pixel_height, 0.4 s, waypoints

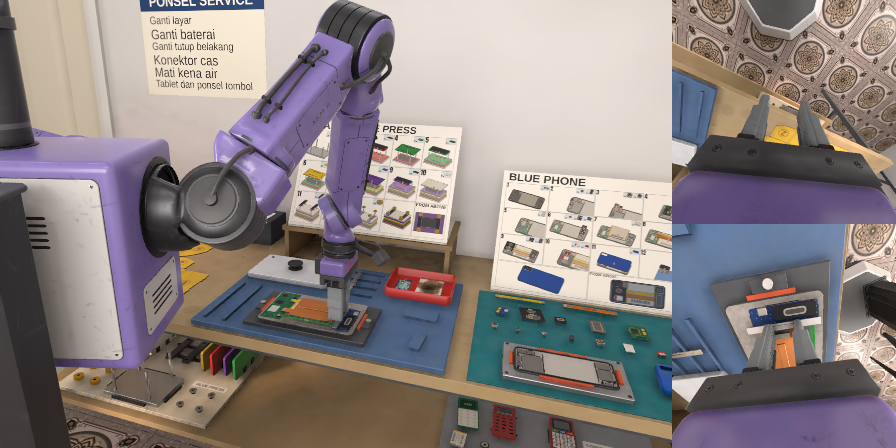R 11 480 883, 0 100 0, -31 0 -95, 27. L -452 386 852, 0 100 0, -100 0 2, 40. Camera 527, 0 32 95, 100 -1 0

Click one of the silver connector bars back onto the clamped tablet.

R337313038500500500473 L094270141
